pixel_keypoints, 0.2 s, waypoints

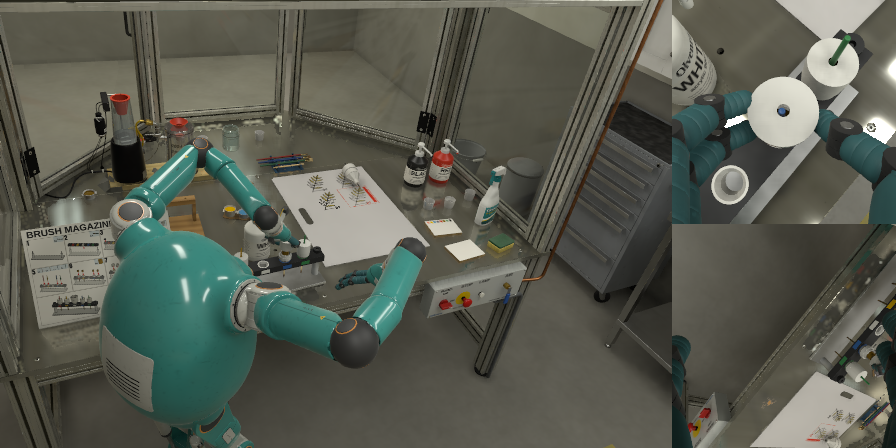R 74 195 1442, -41 55 73, -81 -59 -1, 126, tips 0 -75 146, 12 74 147, -12 74 147. L -166 60 1853, 17 33 93, 90 33 -28, 36, tips 0 27 144, 12 -27 146, -12 -26 146. Base. Camera 1334, 11 -81 -58

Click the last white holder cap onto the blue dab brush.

R549577500550635500505586500t500500500i500500500m500500500 L440511502455531503444525501t500469487i500527491m500524492 B500500500
